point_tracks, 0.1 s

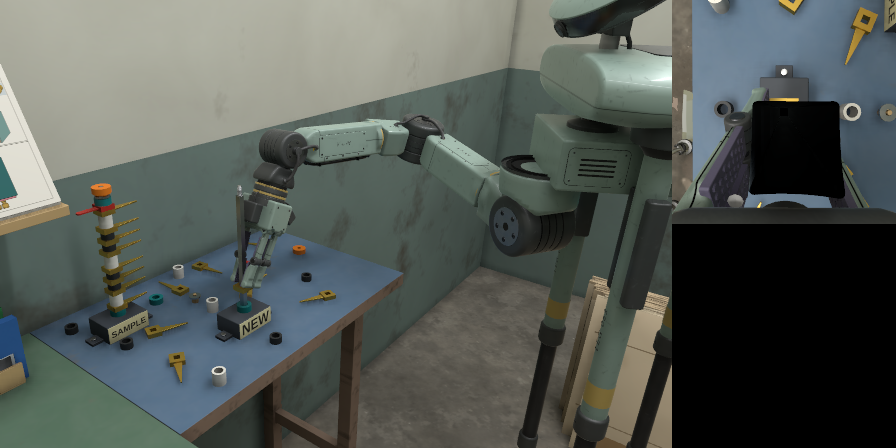R -168 95 1059, -29 96 2, -81 -25 53, 25. Base. Camera 608, 3 -92 -39
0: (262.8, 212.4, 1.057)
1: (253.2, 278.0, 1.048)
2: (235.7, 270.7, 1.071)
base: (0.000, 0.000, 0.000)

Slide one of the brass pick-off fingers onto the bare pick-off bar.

0: (263.0, 225.4, 1.068)
1: (251.8, 289.7, 1.060)
2: (238.0, 283.8, 1.079)
